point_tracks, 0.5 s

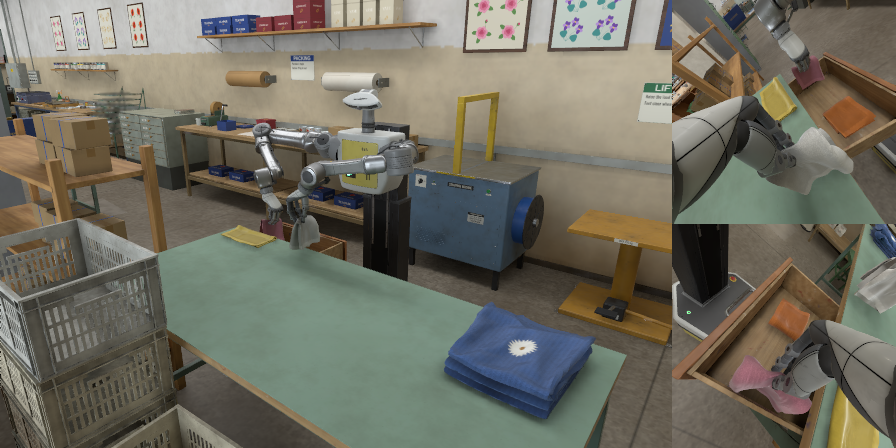R -315 -14 2384, -21 84 49, 73 47 -49, 3, tips 16 35 135, 27 53 135, 5 55 136, -11 52 131. L -152 -23 1998, 5 95 31, 76 16 -63, 5, tips 16 -33 135, 24 -53 135, 6 -55 136, -11 -51 132. Base. Camera 1600, -1 -94 -33
0: (276.0, 199.5, 2.325)
1: (270.9, 219.1, 2.390)
2: (273.9, 221.2, 2.379)
3: (0.016, 0.035, 0.135)
4: (0.027, 0.053, 0.135)
5: (0.005, 0.055, 0.136)
6: (-0.011, 0.052, 0.131)
10: (296.8, 190.0, 1.961)
11: (301.0, 218.1, 1.990)
12: (296.9, 217.2, 2.005)
13: (0.016, -0.033, 0.135)
14: (0.024, -0.053, 0.135)
15: (0.006, -0.055, 0.136)
16: (-0.011, -0.051, 0.132)
base: (0.000, 0.000, 0.000)

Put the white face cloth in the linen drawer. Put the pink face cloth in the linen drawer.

0: (276.7, 209.7, 2.342)
1: (269.8, 227.2, 2.412)
2: (272.3, 229.5, 2.404)
3: (0.021, 0.071, 0.120)
4: (0.019, 0.035, 0.126)
5: (0.005, 0.044, 0.130)
10: (296.8, 189.9, 1.961)
11: (300.6, 217.9, 1.991)
12: (297.2, 217.2, 2.004)
13: (0.020, -0.068, 0.121)
14: (0.020, -0.034, 0.126)
15: (0.005, -0.043, 0.130)
